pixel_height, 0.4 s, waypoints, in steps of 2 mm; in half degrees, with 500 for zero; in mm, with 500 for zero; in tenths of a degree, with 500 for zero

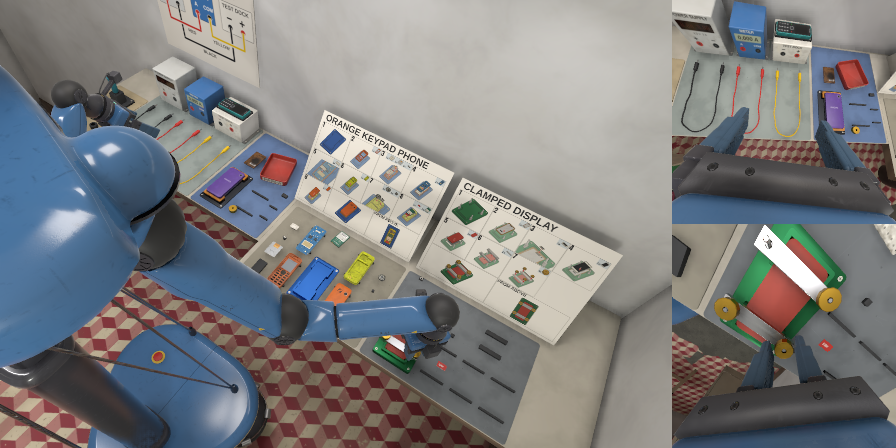R 279 1019 380, 0 100 0, 96 0 28, 32. L -487 850 958, 41 77 50, 78 0 -63, 94. Base. Camera 1879, 6 80 60, 100 -8 0

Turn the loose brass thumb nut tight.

R415350430500393500500 L141123514 B500500500
